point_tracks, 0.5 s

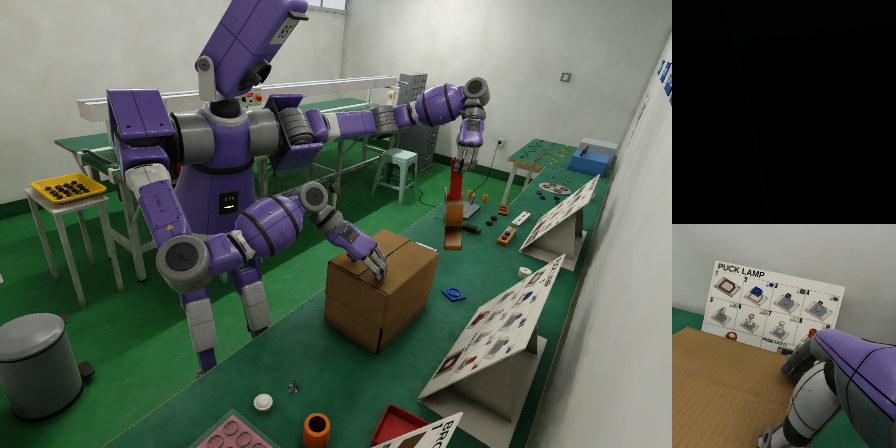R 77 99 928, 25 69 68, 77 29 -57, 73, tips 17 4 124, 21 91 126, 4 92 125, -11 92 121. L 361 -165 1109, -7 88 47, 20 -45 87, 16, tips 15 -26 125, 24 -57 126, 5 -57 126, -12 -49 119. Base. Camera 1522, 8 -88 -46
0: (356.1, 230.5, 0.846)
1: (351.3, 257.1, 0.955)
2: (382.1, 270.5, 0.902)
3: (0.017, 0.004, 0.124)
4: (0.021, 0.091, 0.126)
5: (0.004, 0.092, 0.125)
6: (-0.011, 0.092, 0.121)
10: (468.2, 125.4, 1.052)
11: (457.9, 164.5, 1.124)
12: (459.0, 168.5, 1.093)
13: (0.015, -0.026, 0.125)
14: (0.024, -0.057, 0.126)
15: (0.005, -0.057, 0.126)
16: (-0.012, -0.049, 0.119)
base: (0.000, 0.000, 0.000)

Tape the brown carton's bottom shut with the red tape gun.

0: (356.0, 233.4, 0.849)
1: (350.5, 259.1, 0.958)
2: (381.6, 273.2, 0.905)
3: (0.015, 0.003, 0.124)
5: (0.004, 0.091, 0.125)
6: (-0.012, 0.092, 0.121)
10: (473.0, 130.5, 1.089)
11: (464.5, 167.6, 1.162)
12: (467.7, 170.5, 1.144)
13: (0.020, -0.059, 0.112)
14: (0.020, -0.041, 0.119)
15: (0.005, -0.047, 0.121)
